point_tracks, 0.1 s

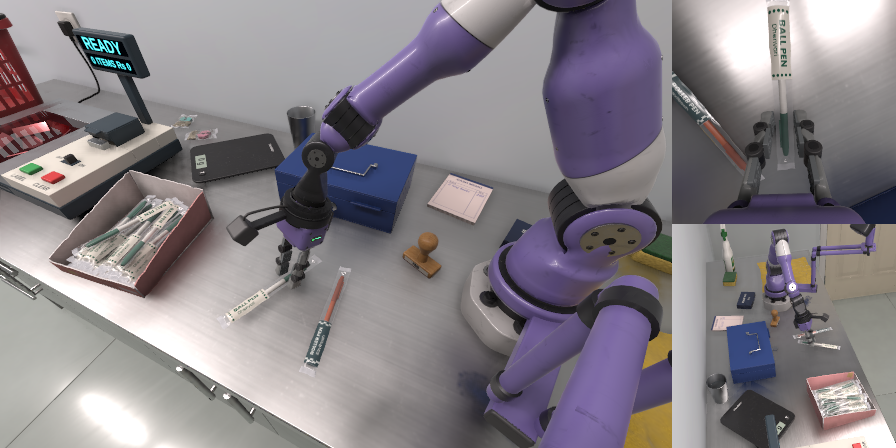R -75 78 454, -28 78 56, -66 -58 48, 20. Camera 409, 0 -71 -71
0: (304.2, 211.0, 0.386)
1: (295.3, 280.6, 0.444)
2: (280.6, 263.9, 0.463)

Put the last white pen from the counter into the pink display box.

0: (283.8, 188.2, 0.368)
1: (274.0, 261.0, 0.430)
2: (259.7, 244.6, 0.446)
